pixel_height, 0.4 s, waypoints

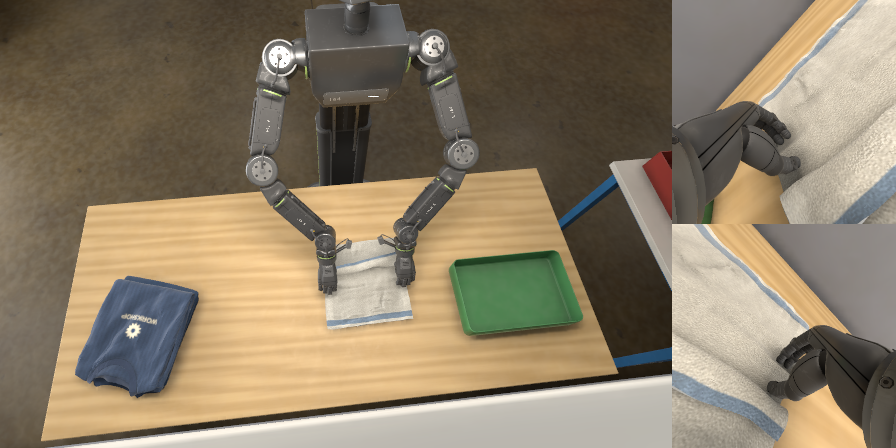R -1 1304 405, 0 100 -1, 9 -1 -100, 26, tips 12 18 105, 18 57 106, 4 57 105, -11 57 103, -23 58 91. L 233 1304 432, 0 100 0, -9 0 100, 26, tips 12 -19 105, 17 -58 105, 3 -58 105, -10 -57 102, -23 -58 92. Base. Camera 1320, 1 90 44, 100 -1 0

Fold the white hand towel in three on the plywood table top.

R331283015500500500484t500508500i500490500m500492500r500490500l500492500 L397276015500500500485t500491500i500507500m500508500r500508500l500508500 B500500500
